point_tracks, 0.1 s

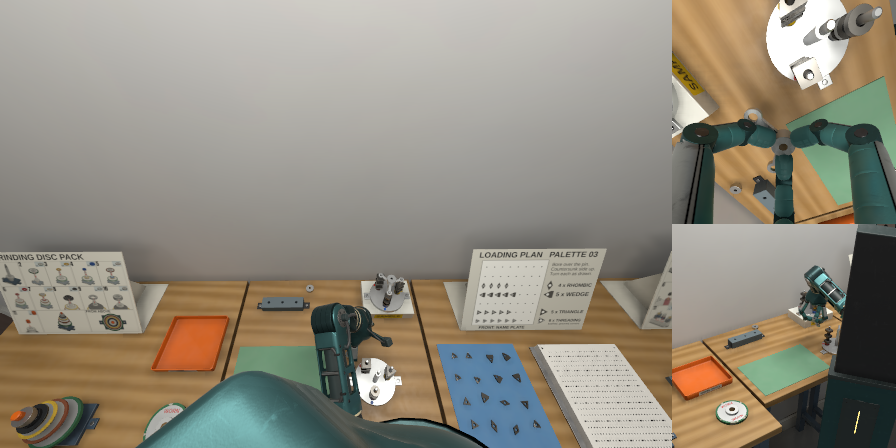R 46 342 729, 0 69 72, -86 37 -35, 18, tips 0 -18 135, 14 8 136, -16 9 136. Base. Head 50 46. Camera 1729, 0 -69 -72
0: (352.9, 323.0, 0.642)
1: (356.1, 335.9, 0.736)
2: (345.2, 342.8, 0.722)
3: (0.000, -0.018, 0.135)
4: (0.014, 0.008, 0.136)
5: (-0.016, 0.009, 0.136)
base: (0.000, 0.000, 0.000)
head: (0.869, 0.803)

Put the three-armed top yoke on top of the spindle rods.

0: (367.5, 335.2, 0.607)
1: (366.8, 348.9, 0.697)
2: (359.8, 353.7, 0.688)
3: (0.000, -0.014, 0.133)
4: (0.005, 0.003, 0.130)
5: (-0.008, 0.005, 0.131)
head: (0.867, 0.803)
